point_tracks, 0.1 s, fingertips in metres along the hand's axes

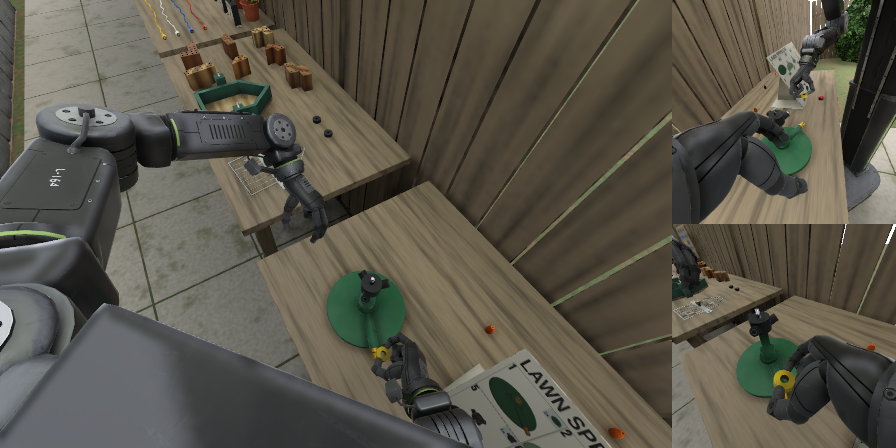R 85 248 583, -61 18 77, 56 -59 58, 11, tips 15 22 90, 15 55 91, 5 38 53, -8 35 47, -18 35 43. L -74 16 645, -21 87 45, -92 -33 22, 53, tips 13 -6 105, 20 -72 105, 5 -72 105, -8 -34 55, -18 -33 50. Base. Camera 770, 0 -56 -83
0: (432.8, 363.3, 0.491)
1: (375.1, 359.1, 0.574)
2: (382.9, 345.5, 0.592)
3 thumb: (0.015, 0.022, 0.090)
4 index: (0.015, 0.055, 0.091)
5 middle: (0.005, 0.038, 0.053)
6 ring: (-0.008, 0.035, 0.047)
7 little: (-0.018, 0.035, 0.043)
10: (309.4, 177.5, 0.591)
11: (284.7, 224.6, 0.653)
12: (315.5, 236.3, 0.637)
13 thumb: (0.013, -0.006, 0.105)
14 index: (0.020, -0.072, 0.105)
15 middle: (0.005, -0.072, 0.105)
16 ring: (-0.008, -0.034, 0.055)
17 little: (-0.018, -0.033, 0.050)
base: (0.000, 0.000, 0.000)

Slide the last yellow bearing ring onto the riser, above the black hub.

0: (423.1, 316.6, 0.495)
1: (369.3, 316.7, 0.583)
2: (374.5, 308.9, 0.595)
3 thumb: (0.014, 0.024, 0.089)
4 index: (0.015, 0.050, 0.089)
6 ring: (-0.008, 0.035, 0.048)
10: (309.5, 177.3, 0.592)
11: (284.7, 224.4, 0.654)
12: (315.5, 236.1, 0.638)
13 thumb: (0.014, -0.006, 0.105)
14 index: (0.020, -0.073, 0.105)
17 little: (-0.017, -0.033, 0.050)
